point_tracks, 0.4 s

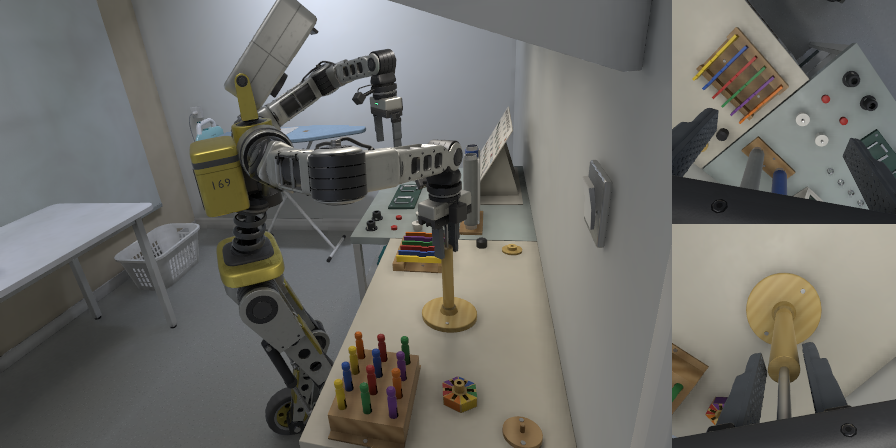R 239 54 926, 14 91 40, 81 -33 48, 33. L 148 -234 1203, 13 91 40, -30 -35 89, 110. Base. Camera 628, -13 -91 -40
0: (443.6, 196.4, 0.878)
1: (437.0, 252.5, 0.914)
2: (453.8, 243.7, 0.939)
10: (383.7, 96.1, 1.155)
11: (378.5, 136.0, 1.261)
12: (397.4, 144.1, 1.146)
base: (0.000, 0.000, 0.000)

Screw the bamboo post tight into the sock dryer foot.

0: (443.8, 196.2, 0.879)
1: (447.8, 253.7, 0.902)
2: (443.5, 242.5, 0.950)
10: (383.7, 96.0, 1.155)
11: (378.5, 135.9, 1.261)
12: (397.4, 144.0, 1.146)
